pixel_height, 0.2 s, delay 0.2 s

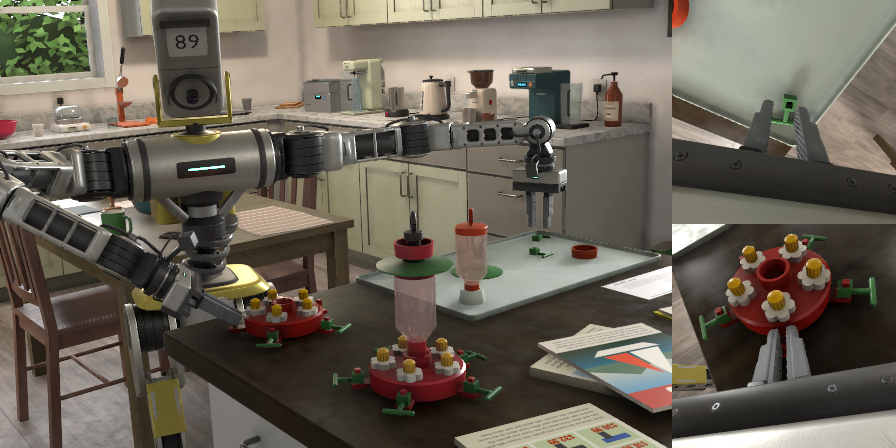R -195 454 1337, 81 56 14, 17 0 -99, 7. L 441 437 1848, 0 100 -1, -79 1 62, 25. Base. Camera 486, -1 22 98, 100 5 0

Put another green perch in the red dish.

R232315032500500500493 L539224042500502500500
